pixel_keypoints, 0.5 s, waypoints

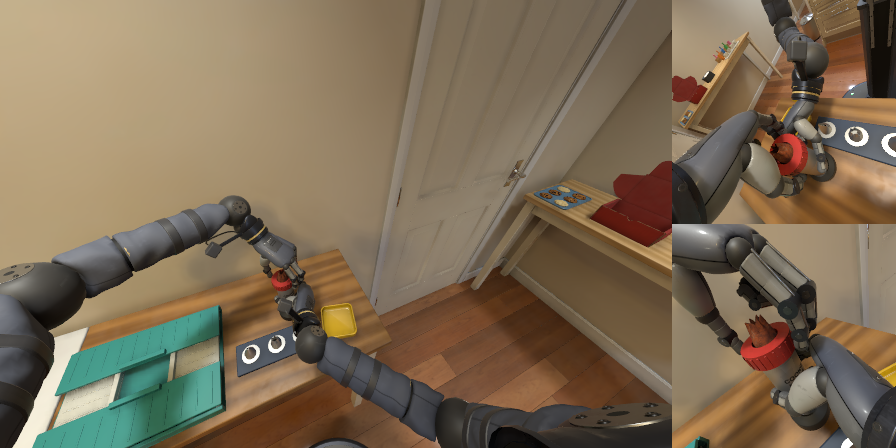R -160 204 672, -77 10 63, 46 -61 65, 24, tips 15 25 123, 23 62 124, 6 66 125, -10 44 55, -22 42 51. L -146 150 616, 0 76 65, -94 -23 27, 67, tips 15 -6 124, 24 -88 125, 6 -87 126, -10 -40 66, -21 -39 60. Base. Camera 1563, 0 -76 -65

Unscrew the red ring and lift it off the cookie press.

R474606500444606508450594493t499537485i498490497m499478488r500499500l500500500 L438535500447563527446597472t500494500i500505500m500505500r500500500l500500500 B500500500
